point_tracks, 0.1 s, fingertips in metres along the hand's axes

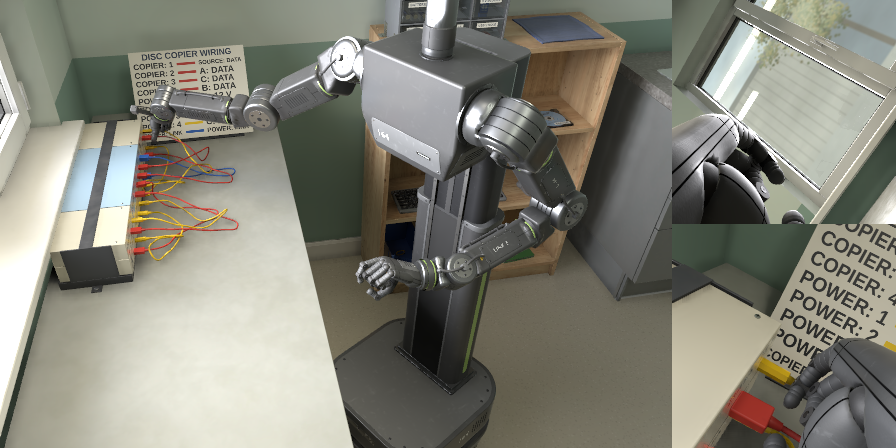R -546 -258 1789, -31 77 55, -19 -62 76, 12, tips 14 22 91, 14 57 91, 5 36 60, -8 34 54, -18 33 47. L 54 132 1212, -80 60 3, 54 70 47, 13, tips 14 -21 90, 14 -57 92, 5 -36 62, -8 -34 56, -18 -33 50. Base. Camera 1783, 1 -79 -62
0: (158.5, 101.4, 1.723)
1: (152.4, 139.6, 1.777)
2: (152.9, 134.2, 1.802)
3 thumb: (0.014, 0.022, 0.091)
4 index: (0.014, 0.057, 0.091)
5 middle: (0.005, 0.036, 0.060)
6 ring: (-0.008, 0.034, 0.054)
7 little: (-0.018, 0.033, 0.047)
10: (409.1, 252.7, 1.208)
11: (365.6, 293.1, 1.219)
12: (357.3, 282.6, 1.204)
13 thumb: (0.014, -0.021, 0.090)
14 index: (0.014, -0.057, 0.092)
15 middle: (0.005, -0.036, 0.062)
16 ring: (-0.008, -0.034, 0.056)
17 little: (-0.018, -0.033, 0.050)
base: (0.000, 0.000, 0.000)

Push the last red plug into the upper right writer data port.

0: (159.6, 97.4, 1.717)
1: (153.6, 136.2, 1.770)
2: (154.1, 130.4, 1.796)
3 thumb: (0.014, 0.020, 0.091)
4 index: (0.014, 0.059, 0.091)
5 middle: (0.005, 0.037, 0.062)
6 ring: (-0.008, 0.034, 0.056)
7 little: (-0.018, 0.034, 0.048)
10: (409.3, 252.7, 1.208)
11: (365.7, 293.1, 1.220)
12: (357.4, 282.6, 1.204)
13 thumb: (0.014, -0.021, 0.091)
14 index: (0.014, -0.057, 0.091)
base: (0.000, 0.000, -0.001)
